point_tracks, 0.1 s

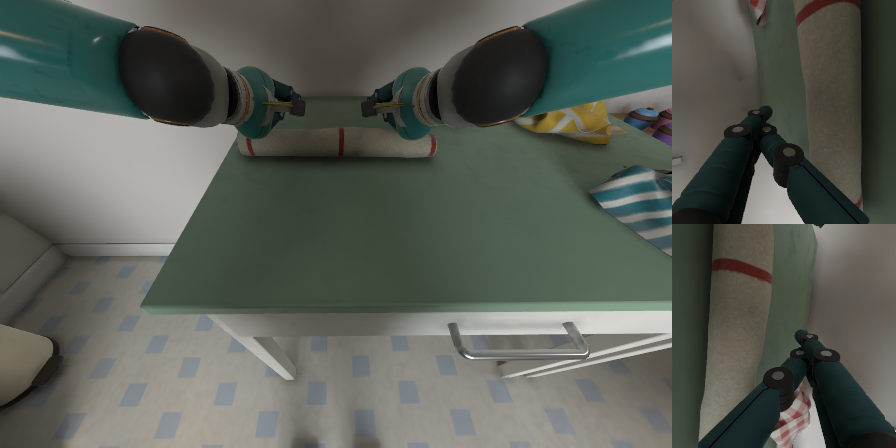R 79 -199 415, -27 -31 91, -16 -92 -36, 0, tips 0 26 141, 12 21 157, -12 21 157. L -87 -202 416, 27 -32 91, -16 92 36, 0, tips 0 -27 140, 12 -22 157, -12 -21 157. Base. Head 0 49. Camera 1041, 0 -66 -75
0: (417.4, 103.7, 0.305)
1: (378.4, 121.1, 0.418)
2: (377.4, 109.3, 0.411)
3: (0.000, 0.026, 0.141)
4: (0.012, 0.021, 0.157)
5: (-0.012, 0.021, 0.157)
10: (247.6, 102.7, 0.306)
11: (287.5, 119.8, 0.419)
12: (288.4, 108.0, 0.412)
13: (0.000, -0.027, 0.140)
14: (0.012, -0.022, 0.157)
15: (-0.012, -0.021, 0.157)
base: (0.000, 0.000, 0.000)
head: (-0.002, 0.851)

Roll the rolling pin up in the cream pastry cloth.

0: (422.0, 108.5, 0.289)
1: (380.1, 125.4, 0.402)
2: (379.1, 113.2, 0.395)
3: (0.000, 0.036, 0.134)
4: (0.012, 0.010, 0.154)
5: (-0.012, 0.014, 0.155)
10: (242.8, 107.6, 0.290)
11: (285.6, 124.1, 0.403)
12: (286.5, 111.9, 0.396)
13: (0.000, -0.036, 0.133)
14: (0.012, -0.015, 0.155)
15: (-0.012, -0.009, 0.153)
head: (-0.005, 0.850)
